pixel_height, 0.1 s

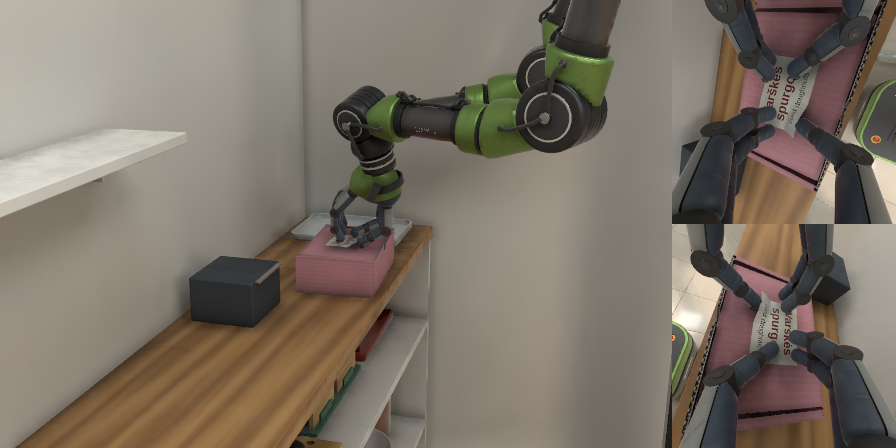R 22 448 1548, -46 61 -64, -86 -50 14, 11, tips 0 -14 145, 12 14 147, -12 14 147. L 24 445 1482, -36 88 30, 91 40 -8, 20, tips 0 21 145, 12 -17 146, -12 -17 147. Base. Camera 534, 0 28 96, 100 1 0

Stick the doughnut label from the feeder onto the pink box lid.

R349227082501501500510t500490503i500500500m500500500 L355237087499500499505t500506502i500500500m500500499 B500500500
